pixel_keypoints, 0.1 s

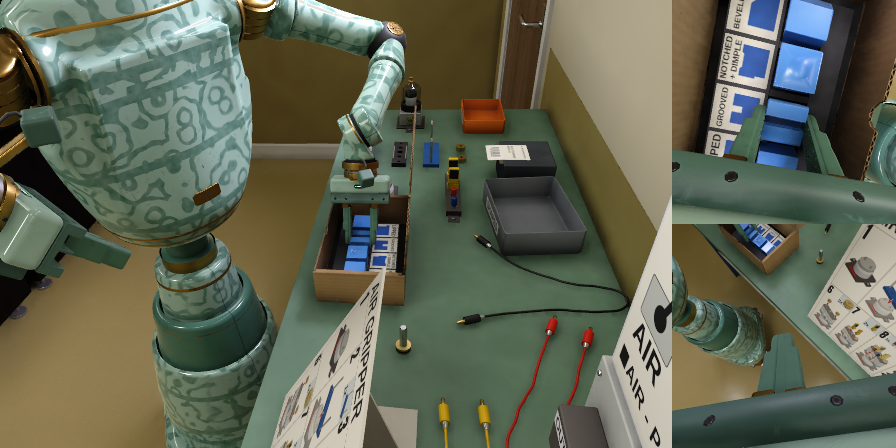R -225 31 516, 47 34 81, 74 34 -58, 0. L 49 26 1006, 2 97 26, -99 -2 16, 37. Base. Camera 642, -7 -81 -58

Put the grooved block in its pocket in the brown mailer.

R159481500 L523429500505518501542519499 B500500500
